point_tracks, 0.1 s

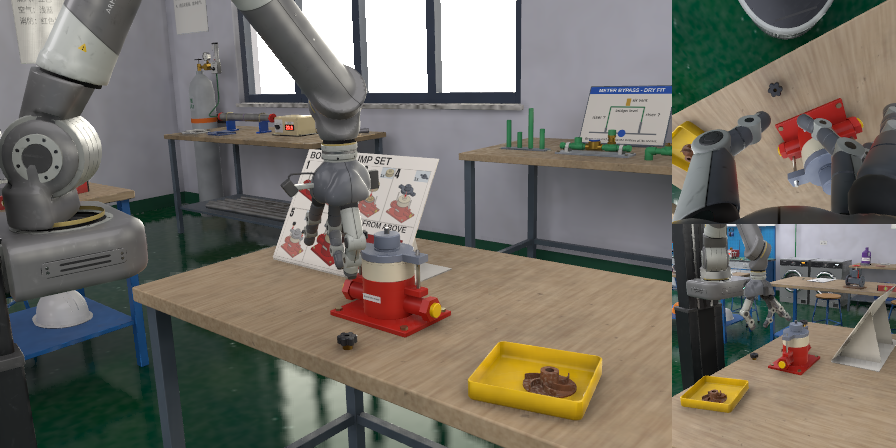R 15 63 1185, 5 97 23, -29 -21 93, 36, tips 0 -30 175, 30 124 157, 0 28 178, -30 122 159. Base. Camera 484, -5 -97 -23
0: (340.5, 190.9, 1.157)
1: (349.0, 263.9, 1.159)
2: (339.3, 255.5, 1.211)
3: (0.000, -0.030, 0.175)
4: (0.030, 0.124, 0.157)
5: (0.000, 0.028, 0.178)
6: (-0.030, 0.122, 0.159)
base: (0.000, 0.000, 0.000)

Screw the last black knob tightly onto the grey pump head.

0: (340.2, 218.9, 1.153)
1: (353.3, 291.3, 1.157)
2: (334.9, 283.4, 1.203)
3: (0.000, -0.031, 0.176)
4: (0.030, 0.125, 0.157)
5: (0.000, 0.029, 0.178)
6: (-0.030, 0.125, 0.157)
